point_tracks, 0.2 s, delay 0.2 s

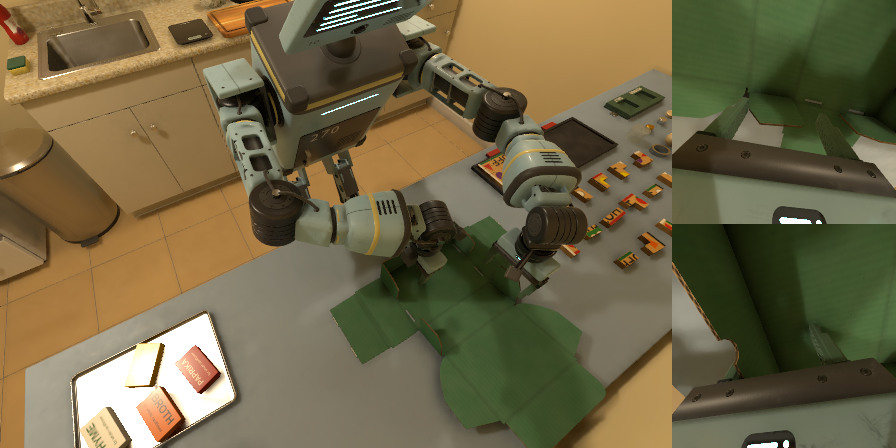R 197 113 781, 1 55 84, 49 73 -48, 68. L 401 122 720, 3 57 82, -52 -69 50, 94. Base. Camera 1584, -2 -57 -82
0: (422.7, 244.0, 0.681)
1: (401.5, 253.6, 0.802)
2: (422.6, 281.2, 0.760)
10: (529.6, 249.1, 0.622)
11: (486.1, 256.7, 0.749)
12: (524.5, 294.1, 0.691)
base: (0.000, 0.000, 0.000)

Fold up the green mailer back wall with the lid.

0: (422.2, 248.7, 0.689)
1: (400.4, 255.9, 0.812)
2: (421.1, 283.9, 0.771)
10: (523.9, 235.1, 0.619)
11: (480.9, 244.7, 0.745)
12: (518.2, 281.1, 0.690)
